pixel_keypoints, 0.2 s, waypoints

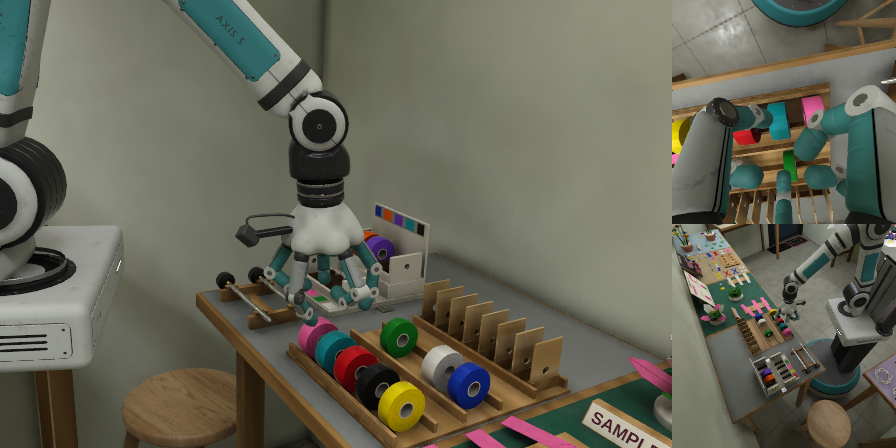R -14 112 874, 3 95 32, 55 -29 78, 60, tips 0 -32 144, 25 -8 109, 16 22 109, -32 44 147, -26 -9 108. Base. Camera 448, 4 -96 -28

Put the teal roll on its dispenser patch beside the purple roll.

R485503502472646504504614500t500501499i500500500m500499500r500500500l500500500 B500500500
